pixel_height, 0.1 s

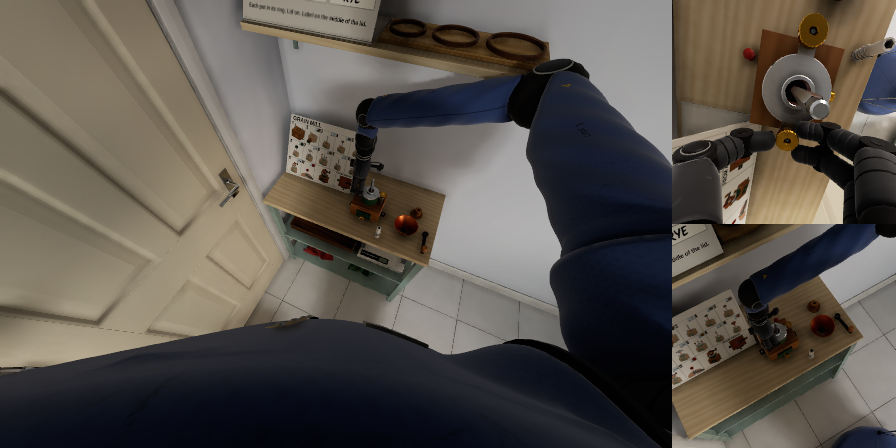R 103 794 674, -1 100 -1, -28 -1 -96, 20, tips 0 -22 158, 15 22 160, -15 20 159. Base. Camera 930, 0 86 52, 100 0 0

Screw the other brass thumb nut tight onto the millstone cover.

R358186136501449500497t500503499i500499500m500498500 B500500500
